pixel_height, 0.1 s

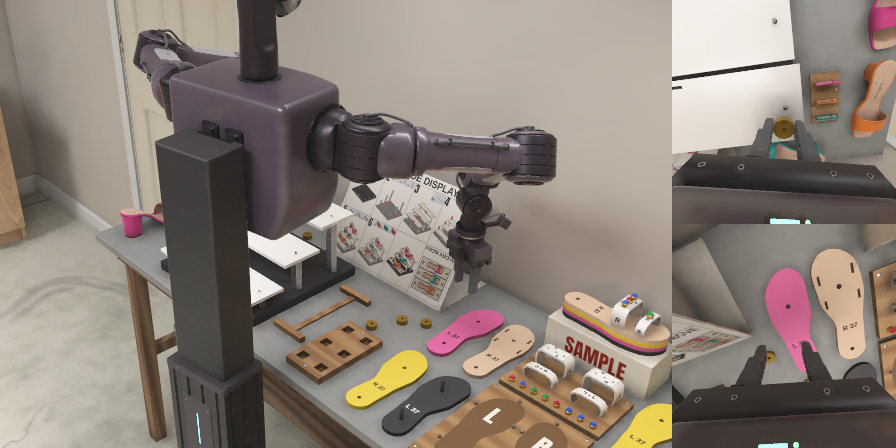R 309 980 1529, 0 100 0, 45 0 -89, 46. L -212 887 1982, 0 100 1, -52 -1 85, 27. Base. Camera 1106, 0 48 88, 100 -1 0

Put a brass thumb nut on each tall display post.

R448295088501498500497 L257165219500500500473 B500500500
